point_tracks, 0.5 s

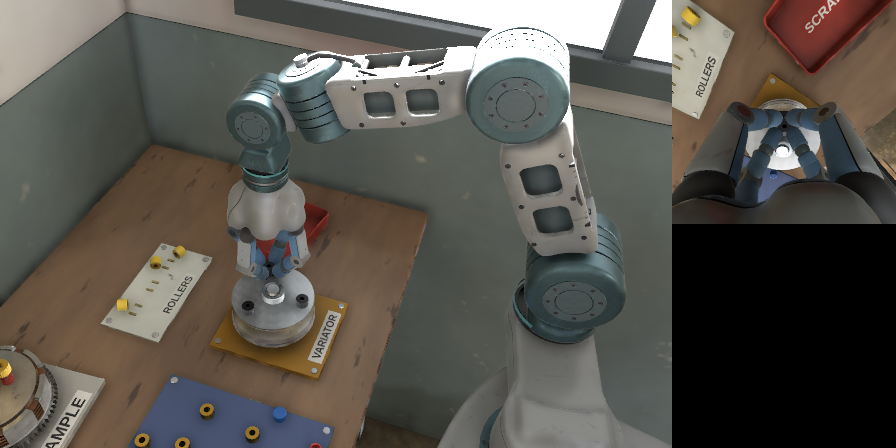R -99 56 908, -5 72 69, 87 37 -32, 15, tips 0 -17 157, 17 0 157, 0 18 157, -17 0 157. Camera 764, 5 -72 -69
0: (265.4, 200.3, 0.825)
1: (257.4, 256.7, 0.914)
2: (277.7, 266.1, 0.903)
3: (0.000, -0.017, 0.157)
4: (0.017, 0.000, 0.157)
5: (0.000, 0.018, 0.157)
6: (-0.017, 0.000, 0.157)

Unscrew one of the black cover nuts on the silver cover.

0: (265.7, 199.1, 0.824)
1: (267.0, 251.1, 0.921)
2: (268.5, 270.4, 0.893)
3: (0.000, -0.018, 0.156)
4: (0.019, 0.000, 0.156)
5: (0.000, 0.019, 0.156)
6: (-0.019, 0.000, 0.156)
